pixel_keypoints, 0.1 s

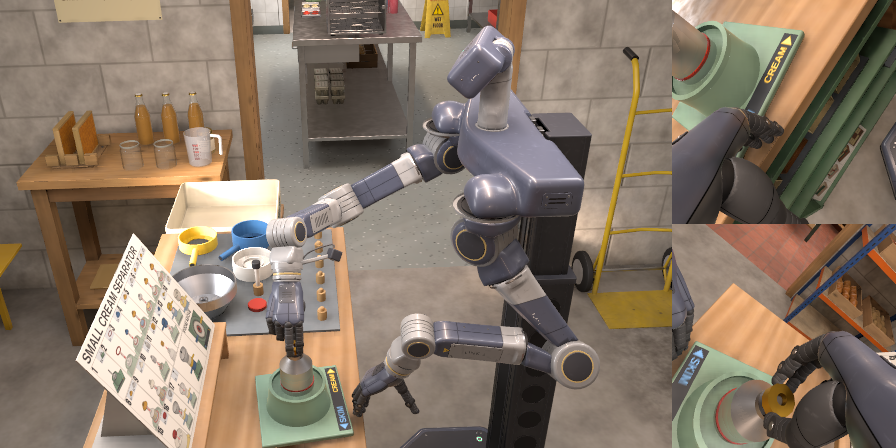R -86 255 1412, 1 88 48, 2 48 -88, 26, tips 15 26 124, 24 66 125, 6 67 125, -10 43 56, -22 42 51. L 114 396 1447, 25 87 42, 89 -4 -45, 96, tips 15 12 123, 21 -106 124, 4 -106 125, -13 -107 122, -28 -104 102. Base. Camera 1093, -2 -87 -49

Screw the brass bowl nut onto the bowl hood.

R458610500461673495456686505t502513497i499494498m500494498r500500500l501499501 L539706500576774500527767500 B500500500
